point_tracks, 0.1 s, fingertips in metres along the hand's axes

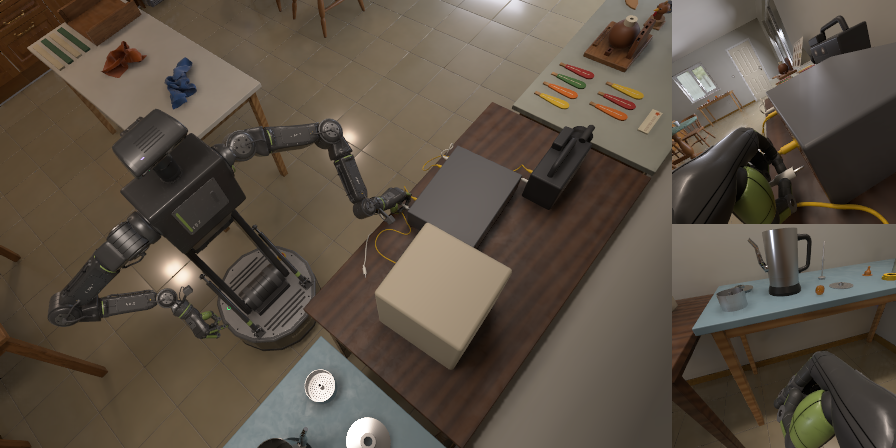R -395 362 1546, 73 16 66, 26 83 -49, 0, tips 21 44 80, 17 48 124, 6 44 75, -10 41 66, -22 39 60. L 271 -67 1688, 52 33 79, -58 82 3, 0, tips 18 -36 106, 19 -56 108, 7 -45 62, -10 -43 56, -22 -42 51. Base. Camera 1501, -14 -48 -87
0: (192.0, 324.5, 1.467)
1: (223.7, 322.0, 1.551)
2: (224.4, 327.4, 1.541)
3 thumb: (0.021, 0.044, 0.080)
4 index: (0.017, 0.048, 0.124)
5 middle: (0.006, 0.044, 0.075)
6 ring: (-0.010, 0.041, 0.066)
7 little: (-0.022, 0.039, 0.060)
10: (392.0, 193.7, 1.593)
11: (403.2, 207.8, 1.688)
12: (406.2, 203.6, 1.687)
13 thumb: (0.018, -0.036, 0.106)
14 index: (0.019, -0.056, 0.108)
15 middle: (0.007, -0.045, 0.062)
16 ring: (-0.010, -0.043, 0.056)
17 little: (-0.022, -0.042, 0.051)
base: (0.000, 0.000, 0.000)

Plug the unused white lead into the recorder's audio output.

0: (191.9, 324.5, 1.467)
1: (223.6, 322.0, 1.551)
2: (224.4, 327.3, 1.541)
7 little: (-0.022, 0.038, 0.061)
10: (393.1, 194.3, 1.591)
11: (404.3, 208.3, 1.687)
12: (407.3, 204.1, 1.686)
13 thumb: (0.020, -0.060, 0.091)
14 index: (0.026, -0.030, 0.082)
15 middle: (0.007, -0.045, 0.063)
16 ring: (-0.010, -0.044, 0.056)
